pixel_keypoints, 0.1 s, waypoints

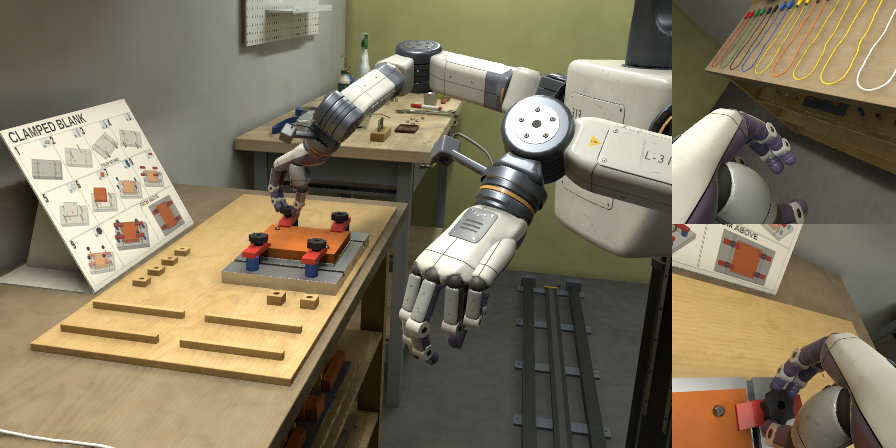R -92 -33 1513, -7 95 30, -68 -27 68, 25, tips 15 26 124, 24 66 125, 6 67 125, -10 43 56, -22 42 51. L 103 115 769, -6 96 27, 73 -14 67, 32, tips 15 -23 124, 23 -70 126, 6 -70 125, -10 -40 66, -22 -39 59. Base. Camera 494, 3 -96 -29

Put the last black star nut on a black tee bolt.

R454384498455477501448470499t500499500i500501500m500501500r500500500l501499501 L615499500617664498587682502t500500500i500500499m500500500r500500500l500500499 B500500500
